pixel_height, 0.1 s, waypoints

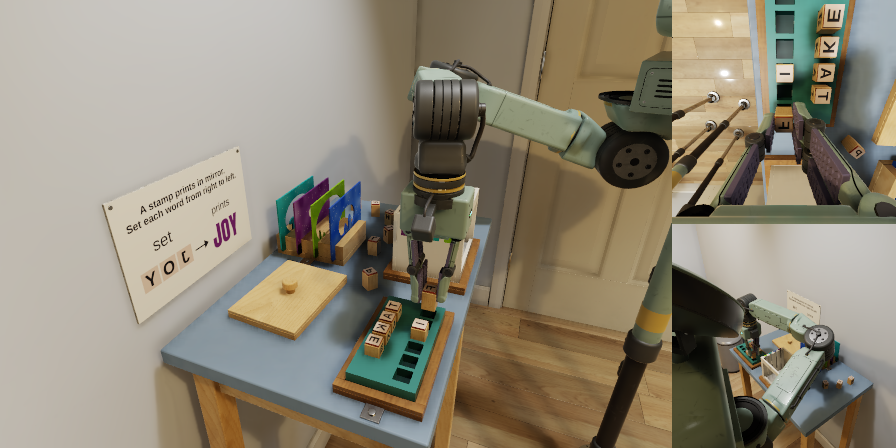R 122 345 499, 0 100 0, -91 0 42, 19. Base. Camera 420, -1 44 90, 100 3 0

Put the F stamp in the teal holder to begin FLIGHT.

R430289069500500500496 B500500500
